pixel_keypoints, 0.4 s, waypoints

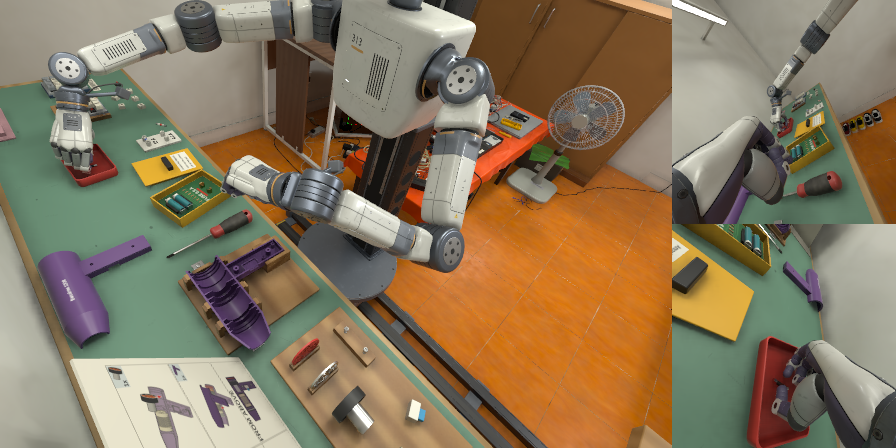R -630 -145 822, -34 66 67, 33 75 -57, 5, tips 18 32 106, 18 61 108, 6 43 74, -10 40 65, -22 39 60. L -192 -66 663, -53 34 78, 64 76 11, 0, tips 21 -44 81, 18 -48 124, 6 -44 74, -10 -41 66, -22 -39 60. Base. Camera 1399, 14 -67 -73

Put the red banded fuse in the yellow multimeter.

R234313449246375457245387451t500500500i500500500m500500499r500500500l500500500 L427410501410457501403446501t501499500i500500500m500501500r500501501l500500501 B500500500
